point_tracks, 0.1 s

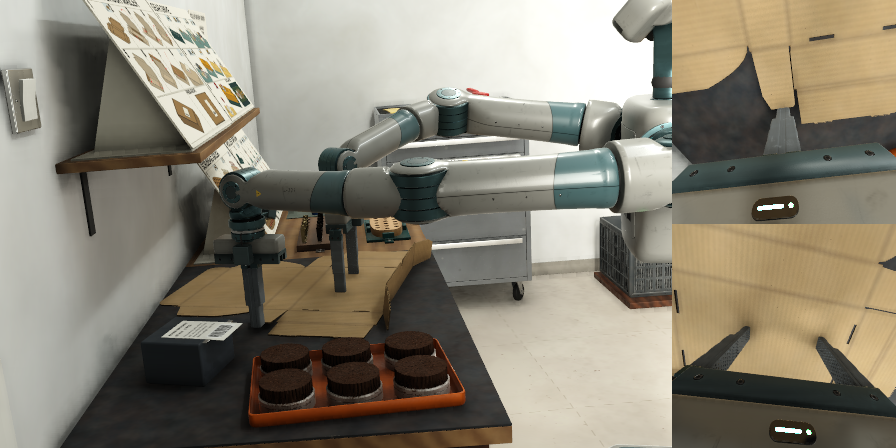R 25 121 1695, 7 97 23, 24 -24 94, 120. L -152 185 1452, 8 97 22, 96 -1 -28, 0. Base. Camera 519, -8 -97 -23
0: (342.3, 224.8, 1.667)
1: (338.9, 286.4, 1.629)
2: (352.8, 267.3, 1.760)
10: (250.0, 259.1, 1.425)
11: (261.2, 319.0, 1.449)
12: (251.5, 318.7, 1.454)
base: (0.000, 0.000, 0.000)

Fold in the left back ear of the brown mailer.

0: (343.3, 232.7, 1.670)
1: (340.8, 294.4, 1.632)
2: (353.8, 274.5, 1.764)
10: (253.2, 245.1, 1.428)
11: (262.2, 305.0, 1.454)
12: (252.5, 304.4, 1.460)
